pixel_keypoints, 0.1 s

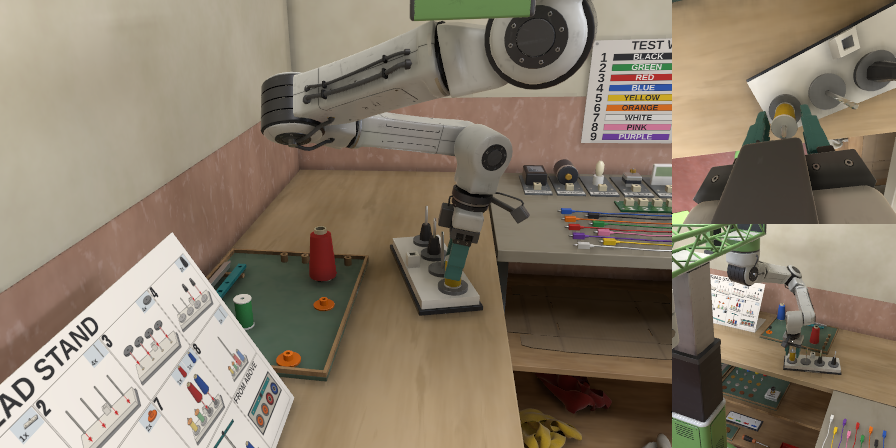R 217 78 1032, -15 90 40, 18 -38 91, 46. Base. Camera 548, -4 -92 -38

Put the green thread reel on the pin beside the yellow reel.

R631470499 B500500500
